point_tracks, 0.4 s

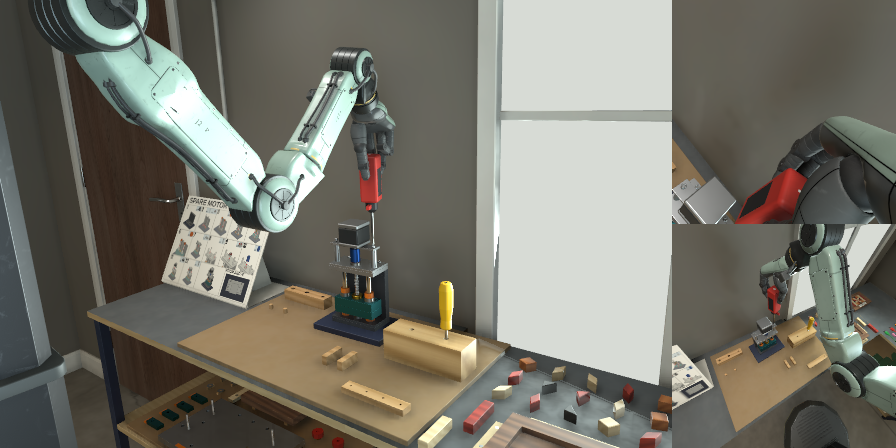R 79 -124 1305, 7 97 24, 41 -25 88, 36, tips 21 27 148, 30 82 150, 9 83 149, -14 52 68. Base. Camera 641, -6 -96 -26
0: (366.7, 115.9, 1.276)
1: (365.2, 171.1, 1.281)
2: (373.9, 167.0, 1.330)
3: (0.021, 0.027, 0.148)
4: (0.030, 0.082, 0.150)
5: (0.009, 0.083, 0.149)
6: (-0.014, 0.052, 0.068)
base: (0.000, 0.000, 0.000)

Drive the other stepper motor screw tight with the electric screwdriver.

0: (366.5, 113.2, 1.275)
1: (366.2, 167.9, 1.286)
2: (372.6, 165.0, 1.322)
3: (0.035, 0.061, 0.137)
4: (0.028, 0.066, 0.145)
5: (0.007, 0.066, 0.144)
